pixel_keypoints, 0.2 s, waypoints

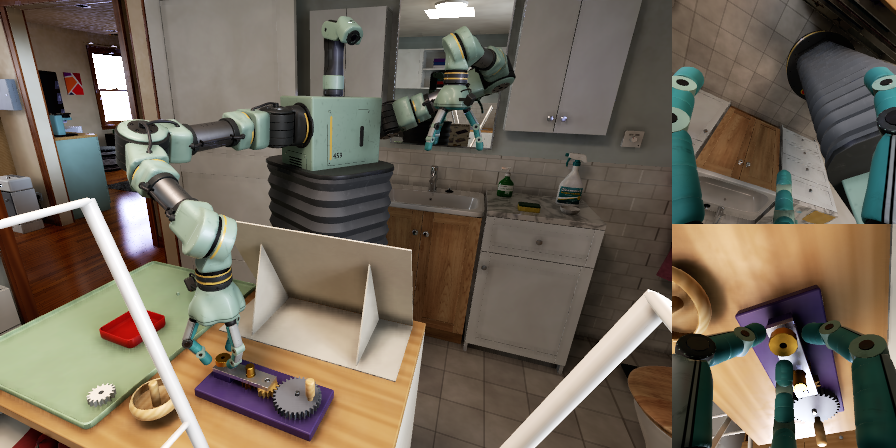R -211 242 665, -2 94 34, 95 -10 31, 37, tips 0 -27 146, 23 13 146, -23 13 146. L 304 -219 975, -2 94 34, -78 20 -59, 142, tips 0 82 147, 71 -41 147, -71 -41 147. Base. Camera 526, 2 -94 -34

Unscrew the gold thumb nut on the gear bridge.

R380611501376688529397701474t500503499i496498499m504497499 L615309500591382500626376500 B500500500
